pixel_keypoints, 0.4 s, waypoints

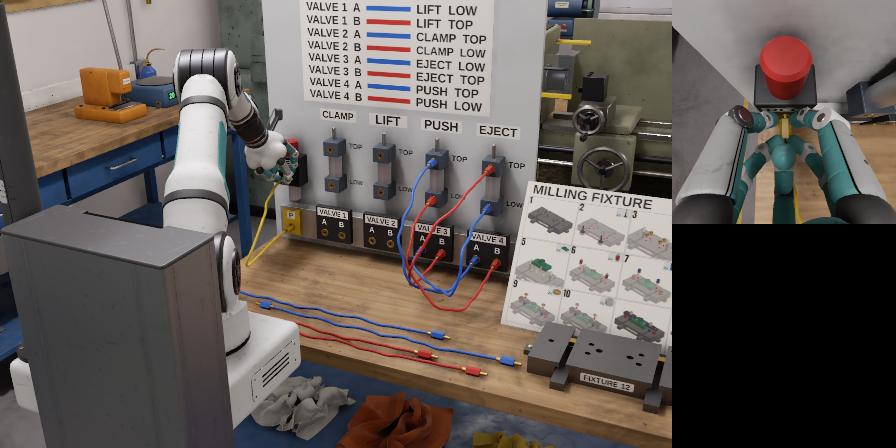R -132 -118 1889, 32 51 80, 23 77 -59, 25, tips 0 -25 147, 23 -7 147, 3 15 146, 12 -17 93, -11 4 145. Base. Camera 799, -3 -93 -38

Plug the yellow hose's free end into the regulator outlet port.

R427382503445418500447432505t500500500i500500500m494484491r500500501l516501491 B500500500
